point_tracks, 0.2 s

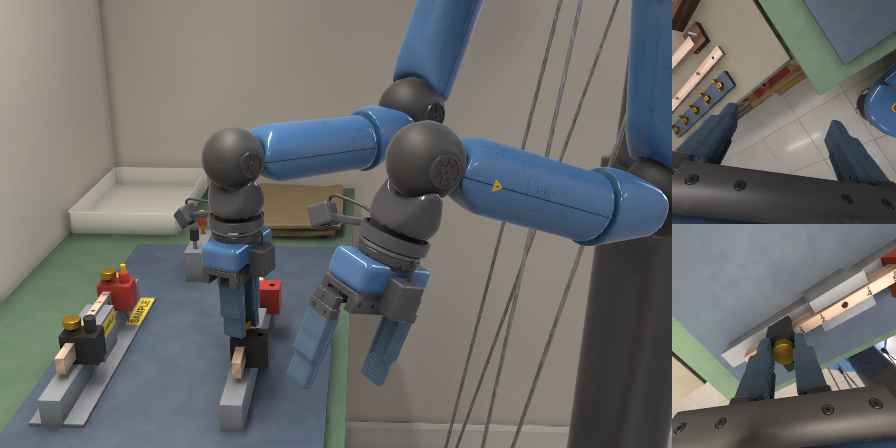R -124 128 999, 0 93 36, 41 -33 85, 22. L 5 145 755, -35 91 20, 70 12 71, 94. Base. Camera 597, 0 -93 -36
0: (236.3, 236.3, 0.955)
1: (232.2, 327.8, 0.981)
2: (248.6, 313.7, 1.016)
10: (384.1, 259.7, 0.731)
11: (377.5, 367.8, 0.795)
12: (297.9, 370.0, 0.715)
base: (0.000, 0.000, 0.000)

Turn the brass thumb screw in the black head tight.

0: (236.3, 236.3, 0.955)
1: (235.3, 323.7, 0.991)
2: (245.8, 317.7, 1.006)
10: (384.0, 259.7, 0.731)
11: (377.4, 367.8, 0.795)
12: (297.8, 370.0, 0.715)
